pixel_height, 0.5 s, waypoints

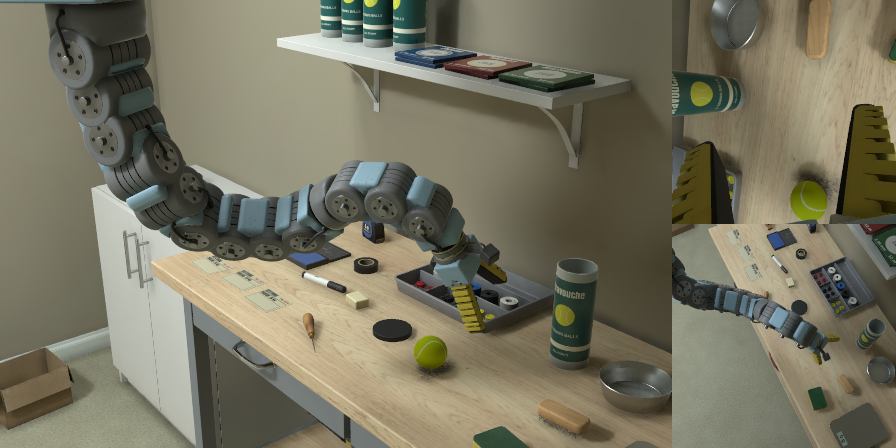R 260 687 1348, 52 84 11, -43 38 -82, 92. Base. Camera 887, -1 36 93, 100 1 0

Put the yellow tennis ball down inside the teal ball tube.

R443336121467482478500 B500500500
